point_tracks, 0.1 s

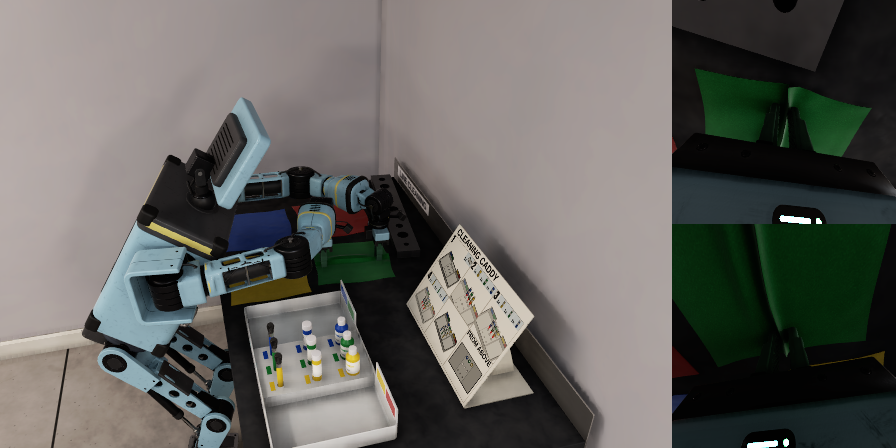R -41 125 2085, 2 85 53, 16 52 -84, 14. L 142 105 2112, 2 85 53, 16 52 -84, 14. Base. Camera 1216, -2 -85 -53
0: (321.5, 230.3, 2.021)
1: (321.9, 257.7, 2.099)
2: (323.4, 263.5, 2.071)
10: (377.7, 223.8, 2.049)
11: (378.3, 256.9, 2.098)
12: (376.1, 251.3, 2.126)
base: (0.000, 0.000, 0.000)

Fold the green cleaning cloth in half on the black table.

0: (321.8, 231.2, 2.024)
1: (321.9, 258.5, 2.102)
2: (323.4, 264.3, 2.074)
10: (378.0, 224.7, 2.052)
11: (378.3, 257.7, 2.101)
12: (376.1, 252.1, 2.129)
